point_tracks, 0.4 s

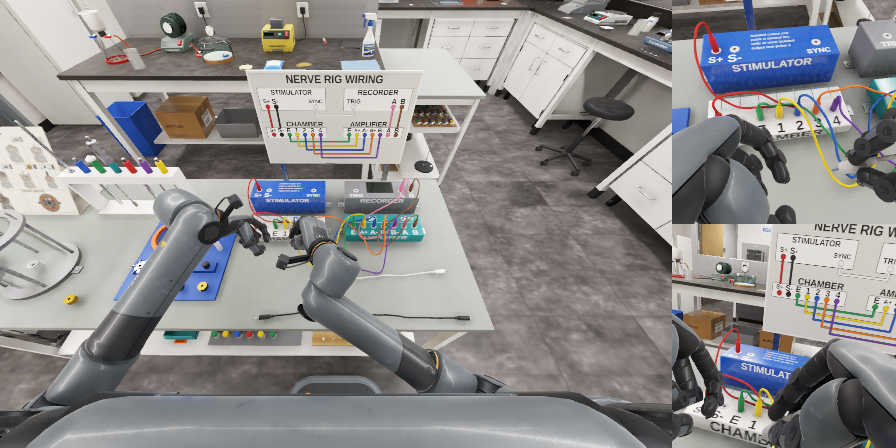R -107 40 603, -53 30 79, 7 -92 40, 1, tips 16 40 124, 24 56 125, 6 57 125, -14 43 56. L -185 60 609, 53 72 45, 16 44 -89, 9, tips 17 -29 108, 26 -64 109, 6 -44 75, -13 -40 66. Base. Head 0 52. Camera 661, 0 -62 -79
0: (314.7, 224.6, 0.508)
1: (293.0, 242.1, 0.599)
2: (294.1, 234.7, 0.608)
3: (0.016, 0.040, 0.124)
4: (0.024, 0.056, 0.125)
5: (0.006, 0.057, 0.125)
6: (-0.014, 0.043, 0.056)
10: (230.6, 212.2, 0.555)
11: (263.6, 249.0, 0.596)
12: (264.8, 243.2, 0.622)
13: (0.017, -0.029, 0.108)
14: (0.026, -0.064, 0.109)
15: (0.006, -0.044, 0.075)
16: (-0.013, -0.040, 0.066)
base: (0.000, 0.000, 0.000)
head: (0.000, 0.907)

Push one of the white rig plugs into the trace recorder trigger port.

0: (329.2, 191.2, 0.542)
1: (315.3, 216.0, 0.641)
2: (316.2, 209.7, 0.650)
3: (0.021, 0.070, 0.110)
4: (0.023, 0.041, 0.119)
5: (0.006, 0.042, 0.117)
6: (-0.013, 0.042, 0.056)
10: (237.6, 214.0, 0.549)
11: (264.1, 250.0, 0.614)
12: (263.4, 243.0, 0.637)
14: (0.025, -0.064, 0.109)
